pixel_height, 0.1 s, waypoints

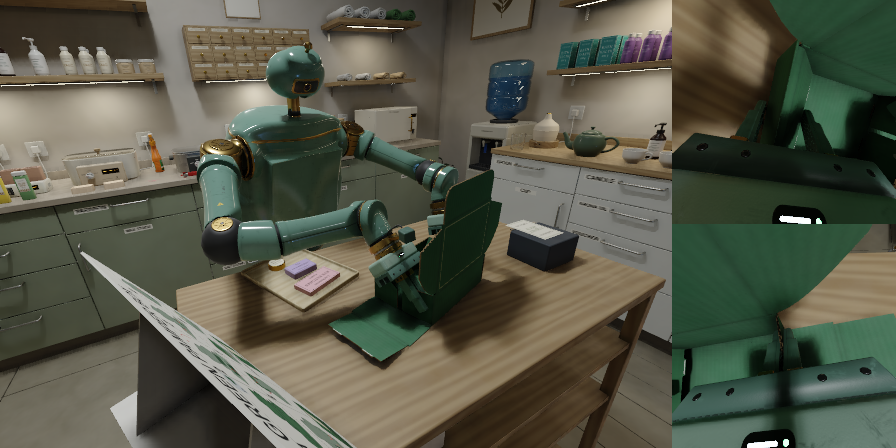R 153 401 524, 48 73 -49, -71 -1 -71, 2. L 273 407 701, 8 91 -40, -70 -23 -67, 50. Camera 444, -2 38 92, 100 5 0

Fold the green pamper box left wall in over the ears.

R422306035498500500498 L452262031506500494499
